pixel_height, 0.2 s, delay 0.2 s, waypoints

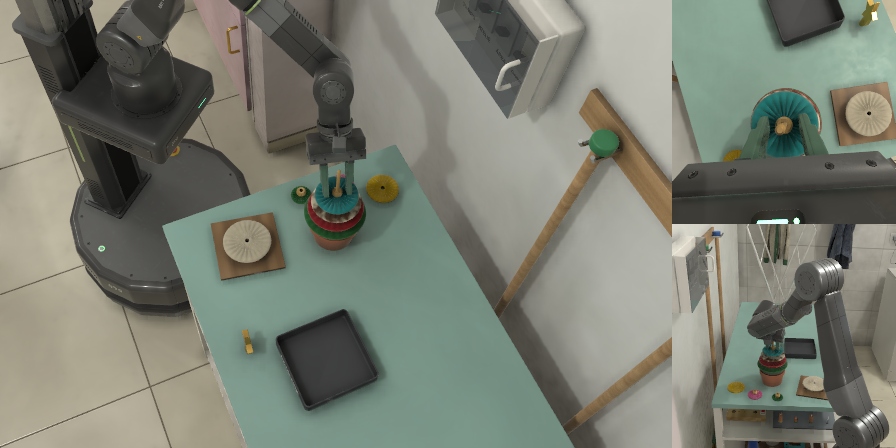R 69 1271 803, 8 89 -45, -99 0 -17, 36. Base. Camera 1454, 5 87 49, 100 -5 0

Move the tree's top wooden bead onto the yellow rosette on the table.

R336188183500500500484 B500500500
